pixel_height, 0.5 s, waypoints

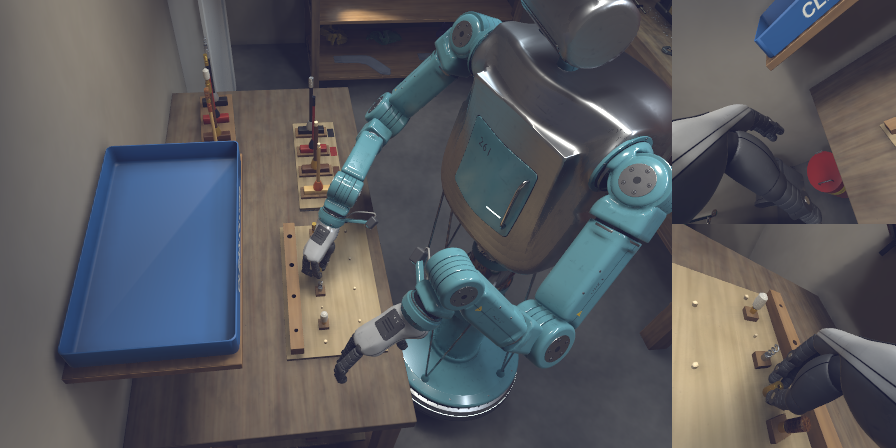R -1 1064 726, 0 100 0, -65 0 -76, 7, tips 15 32 125, 24 54 126, 6 55 126. L 92 812 380, 0 100 0, 91 0 43, 96, tips 15 12 123, 21 -106 124, 4 -106 125. Base. Camera 1104, 3 77 63, 100 -4 0

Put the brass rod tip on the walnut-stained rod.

R318268044500500500493t501513495i498494497m500495496 L371357292 B500500500
